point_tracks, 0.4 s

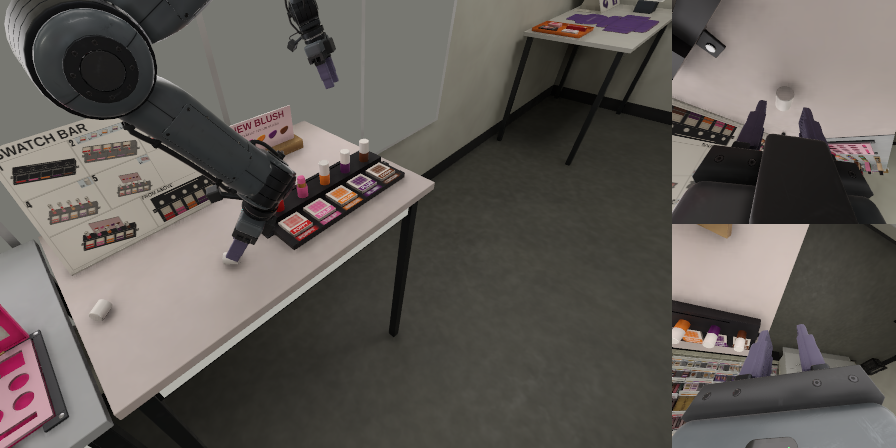R -15 -446 1080, 37 75 55, 29 -66 70, 36. L -219 48 768, -49 63 60, -5 67 -74, 48. Base. Camera 598, -4 -74 -67
0: (315.0, 40.2, 1.014)
1: (327.5, 83.6, 1.061)
2: (332.8, 77.0, 1.100)
10: (255.4, 209.3, 0.696)
11: (232.1, 255.9, 0.743)
12: (240.2, 234.0, 0.794)
base: (0.000, 0.000, 0.000)

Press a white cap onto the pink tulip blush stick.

10: (249.3, 220.4, 0.724)
11: (227.6, 265.7, 0.768)
12: (234.1, 243.9, 0.819)
